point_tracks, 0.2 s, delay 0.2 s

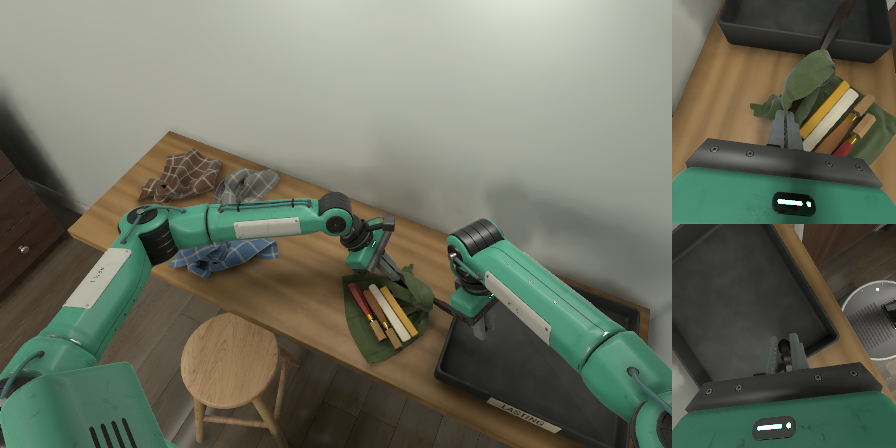R 281 197 872, 25 78 57, -75 53 -40, 18. L 131 110 1024, 64 63 45, -43 77 -47, 2. Base. Camera 927, 0 -60 -80
0: (478.7, 282.4, 0.803)
1: (489.4, 321.0, 0.879)
2: (477.1, 333.4, 0.864)
10: (360.8, 239.6, 0.970)
11: (391.9, 276.8, 1.019)
12: (395.5, 268.6, 1.029)
base: (0.000, 0.000, 0.000)

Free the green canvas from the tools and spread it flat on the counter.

0: (473.3, 279.4, 0.813)
1: (483.4, 319.8, 0.886)
2: (474.3, 328.9, 0.875)
10: (359.3, 238.4, 0.973)
11: (390.4, 275.0, 1.022)
12: (393.7, 267.6, 1.032)
